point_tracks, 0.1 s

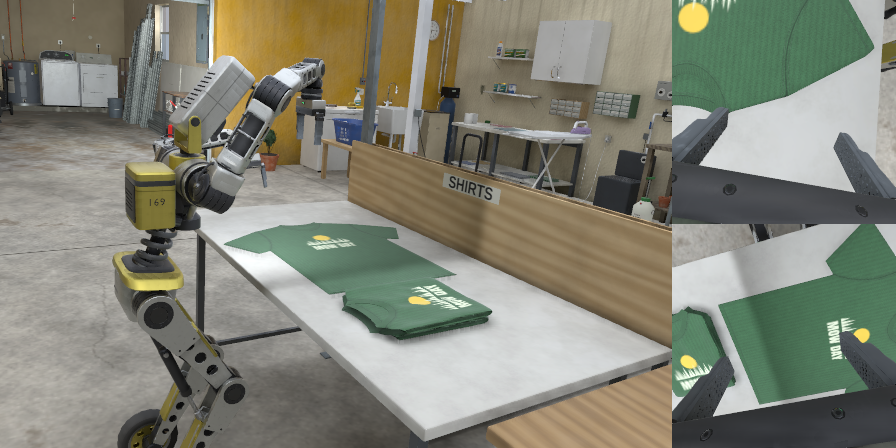R -85 -266 1807, -8 96 27, -49 -27 83, 110. L -333 -146 2263, 19 98 -7, -92 15 -37, 110. Base. Camera 1465, 8 -96 -27
0: (310.0, 97.7, 1.774)
1: (317.3, 140.4, 1.753)
2: (298.3, 134.0, 1.861)
10: (243.5, 155.3, 2.272)
11: (232.6, 187.5, 2.239)
12: (265.2, 183.2, 2.287)
base: (0.000, 0.000, 0.000)

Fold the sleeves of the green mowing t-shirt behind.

0: (310.1, 97.7, 1.775)
1: (317.4, 140.4, 1.753)
2: (298.3, 134.0, 1.861)
10: (252.1, 160.1, 2.263)
11: (239.6, 192.1, 2.232)
12: (272.0, 189.4, 2.284)
